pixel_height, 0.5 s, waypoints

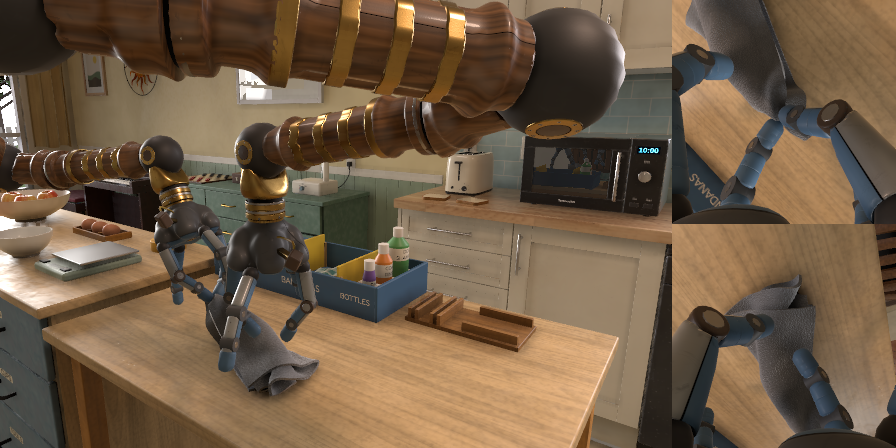R -106 338 721, 1 100 0, -96 1 29, 35, tips 0 -27 179, 138 0 162, 0 27 179, -139 0 161. L -242 339 878, 35 90 -27, -68 5 -73, 2, tips 0 6 176, 75 0 179, 0 -15 177, -139 0 161. Base. Camera 437, 0 23 97, 100 0 0

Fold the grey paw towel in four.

R256347064500502500501t500500500i501500500m500500500r500500501 L209292099500500500498t500489493i500500500m500511494r500500500 B500500500
